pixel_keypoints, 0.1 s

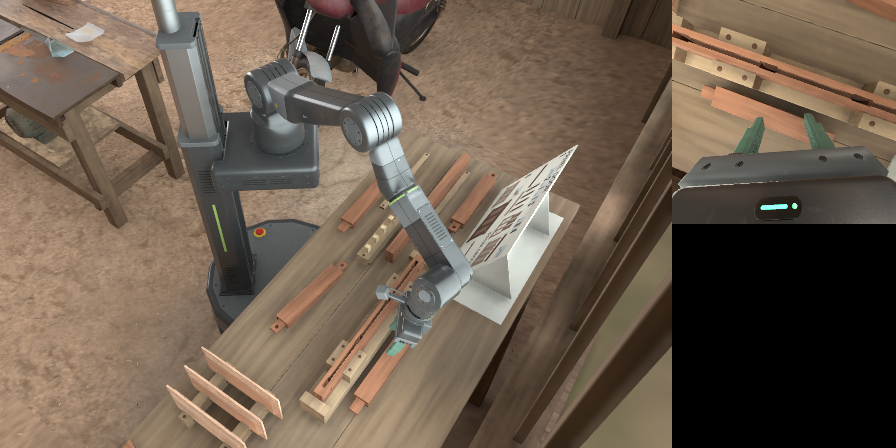R 133 265 1354, -31 60 74, 18 -73 66, 58. Base. Camera 2072, -1 -63 -77

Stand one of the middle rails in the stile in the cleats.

R577634497551689502561648500 B500500500
